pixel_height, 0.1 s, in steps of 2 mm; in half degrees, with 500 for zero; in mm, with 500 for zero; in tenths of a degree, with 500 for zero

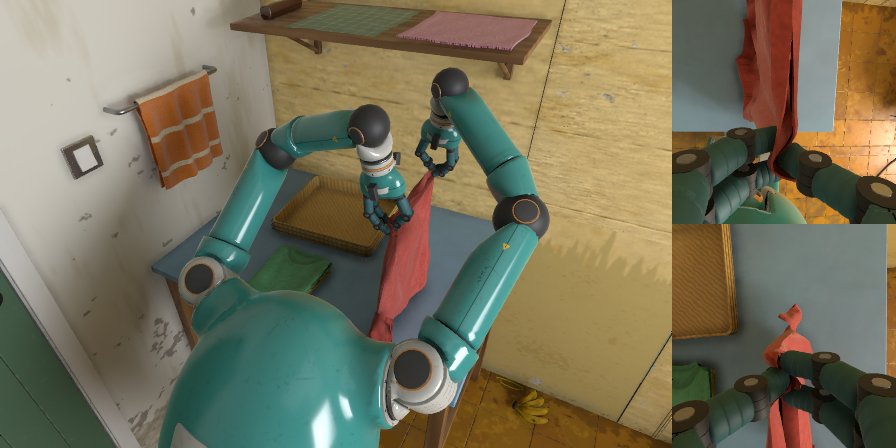R 214 557 952, 0 96 28, 88 14 -46, 0, tips 0 -5 142, 12 6 144, -12 6 144. L 91 561 735, 21 98 8, 85 -14 -51, 0, tips 0 4 142, 12 -7 144, -12 -6 144. Base. Camera 1718, -2 60 80, 100 4 0

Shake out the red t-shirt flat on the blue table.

R433167580t500524484i500481490m500482490 Lt500476484i500520489m500519490
